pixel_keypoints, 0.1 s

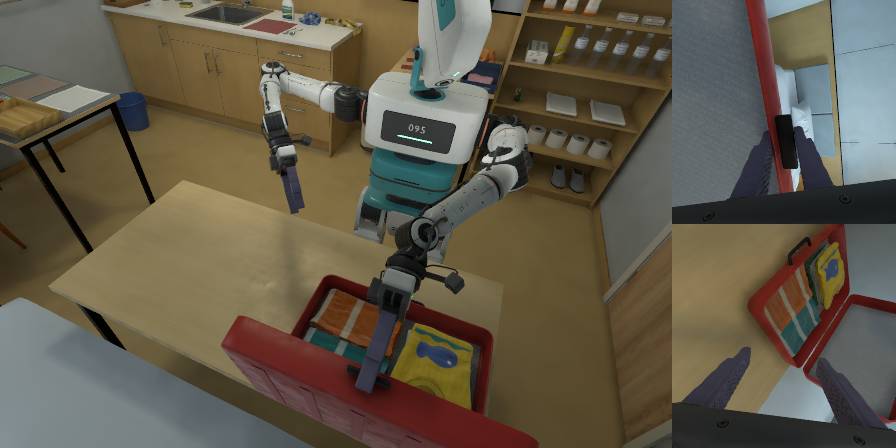R -115 -49 1068, 25 97 -4, 27 -11 -96, 90. L 46 241 555, -38 85 -38, -12 -45 -89, 28. Base. Camera 968, 3 -73 -69

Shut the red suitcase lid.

R450415500 L555623507529730515531732505
